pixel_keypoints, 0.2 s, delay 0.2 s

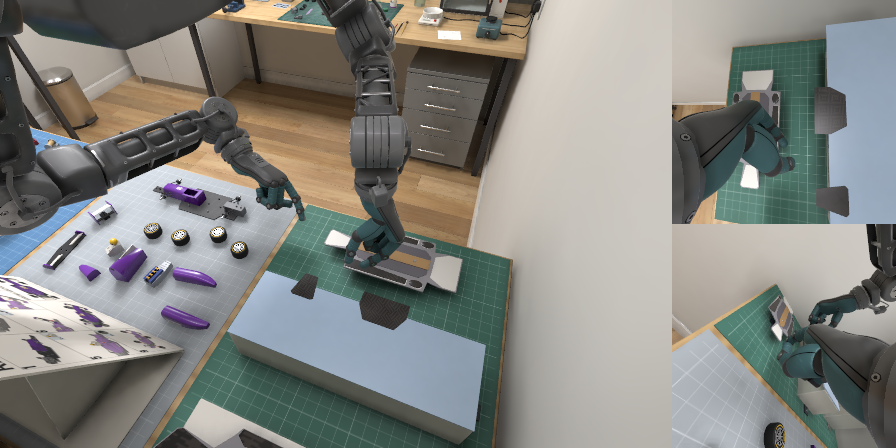R -134 -18 771, 2 93 35, 92 11 -36, 0, tips 33 78 95, 28 109 122, 6 40 64, -10 38 58. L 39 63 638, -54 70 46, -81 -30 -50, 9, tips 15 -30 124, 15 -64 125, 7 -44 74, -10 -40 66. Base. Camera 1470, -2 -67 -74

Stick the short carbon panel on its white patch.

R431403500t500500500i500500500m500500500r500500500 L532463576494549506503552518t500500500i500499500m500500500r500500500 B500500500
